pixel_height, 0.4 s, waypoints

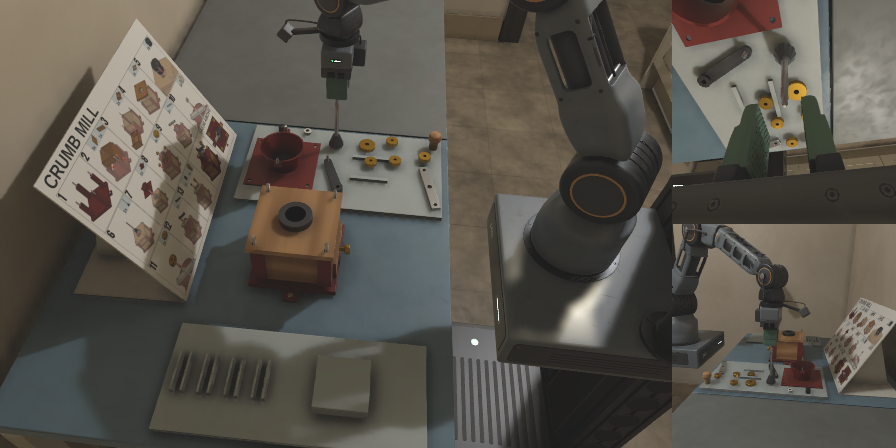R 14 619 859, 0 100 0, 11 0 99, 30. Base. Camera 782, 1 77 64, 100 -2 0

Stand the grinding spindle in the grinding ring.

R336102123500499500500 B500500500
